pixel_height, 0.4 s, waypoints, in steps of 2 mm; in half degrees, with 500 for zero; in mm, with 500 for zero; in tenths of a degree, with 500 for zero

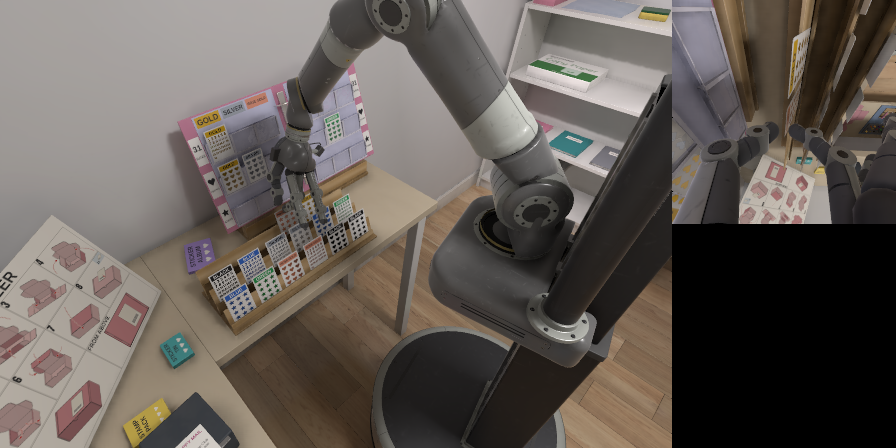R -158 651 782, -28 93 -24, 67 0 -75, 12, tips 0 -19 175, 30 125 157, 0 17 178, -30 123 158. Base. Camera 1558, -2 68 73, 100 3 0

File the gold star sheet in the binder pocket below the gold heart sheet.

R285209442500500500501t500500500i500500500m500501500r500502498 B500500500
